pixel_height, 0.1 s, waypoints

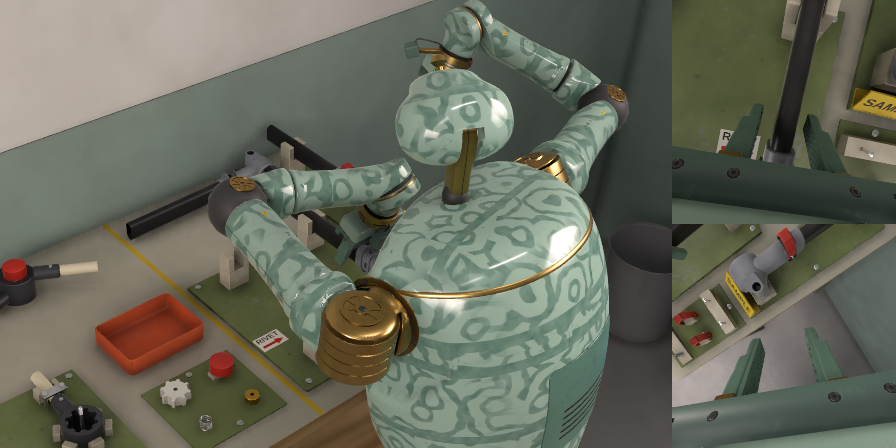R 220 1064 1812, -31 94 -11, -36 -1 93, 45. L 88 1196 1571, -26 92 30, 74 0 67, 45. Base. Camera 1249, 3 59 81, 100 -5 0

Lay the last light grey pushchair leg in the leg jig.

R423122185499501501500 L352250057500500500500 B500500500
